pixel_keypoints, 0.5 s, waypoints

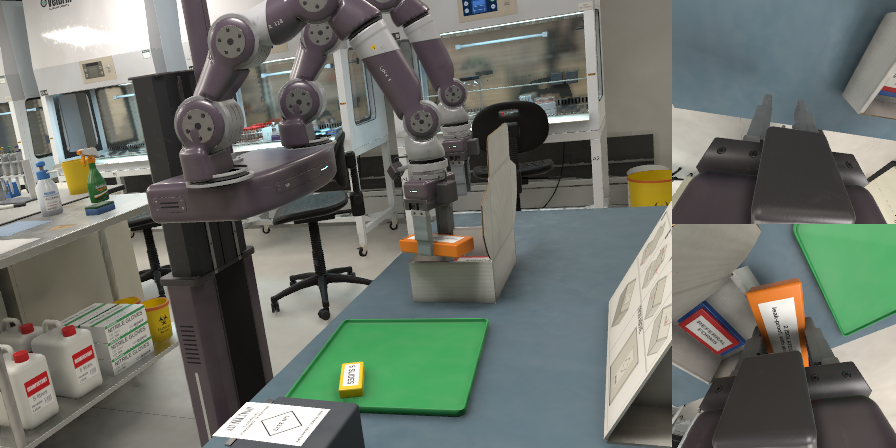R 181 36 1201, 14 97 22, -67 25 -69, 55. L 299 -85 1577, 15 96 23, -40 27 -87, 34. Base. Camera 461, -14 -96 -23

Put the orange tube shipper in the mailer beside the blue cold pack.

R609416559620501561611516556 L619370501622449500627441500 B500500500
